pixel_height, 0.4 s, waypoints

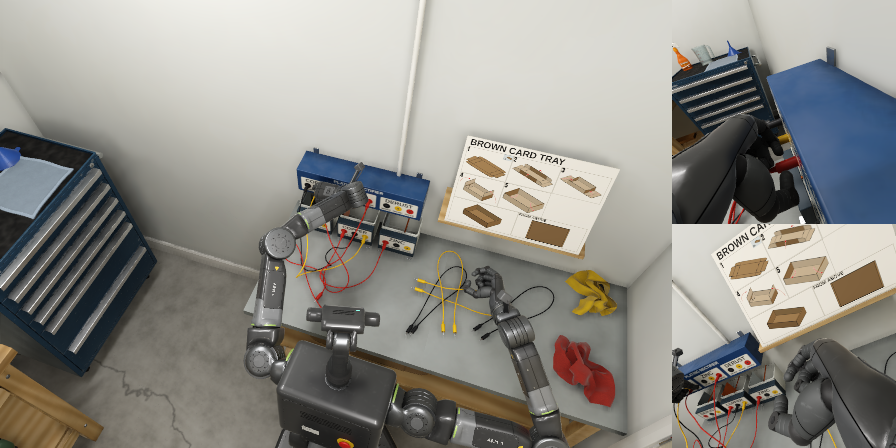R 366 1232 711, -70 42 58, 64 1 77, 9, tips 17 29 106, 18 64 108, 6 43 74, -10 40 66, -22 39 59. L -42 1370 1132, 0 91 43, 94 14 -31, 10, tips 17 -30 106, 17 -67 108, 7 -43 74, -10 -41 64, -22 -40 57. Base. Camera 1602, -1 81 59, 100 1 0

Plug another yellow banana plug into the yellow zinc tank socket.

R467277371t500500500i500500500m500500500r500500500l500500500 L314215266500500500499t500500500i500502500m500500500r500501502l501501503 B500500500
